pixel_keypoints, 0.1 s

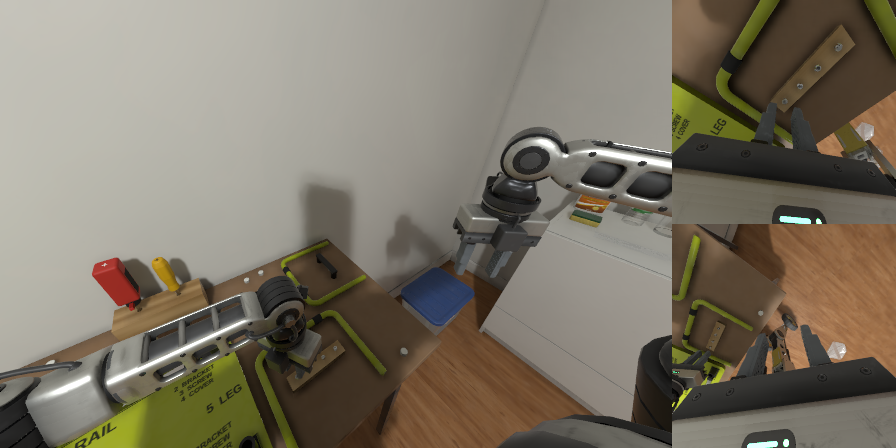R 258 81 413, 0 83 55, 99 6 -8, 46. L -85 293 458, 0 83 55, 91 23 -34, 22. Base. Head -25 34. Camera 562, 0 -83 -55

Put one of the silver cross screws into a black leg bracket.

R665480501619562500657566500 L451662501 B500500500
